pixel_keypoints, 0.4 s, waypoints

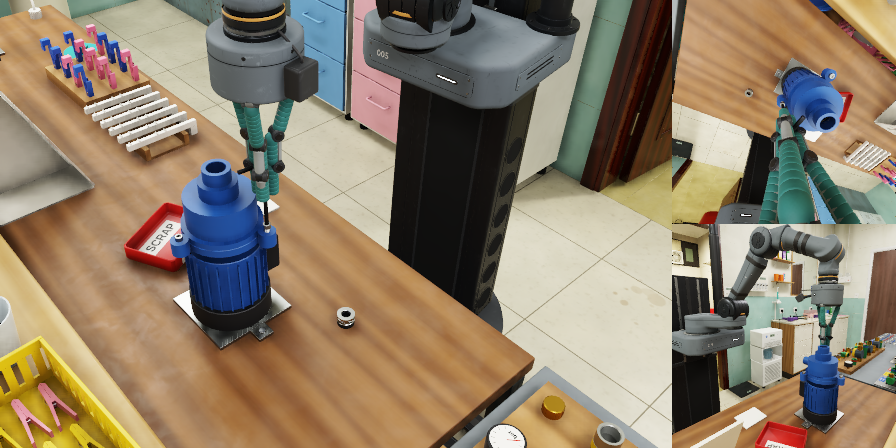R -85 -44 842, -2 77 63, -92 24 -31, 4. Base. Camera 732, 1 -77 -64

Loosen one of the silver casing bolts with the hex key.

R422311500430437504426451496 B500500500
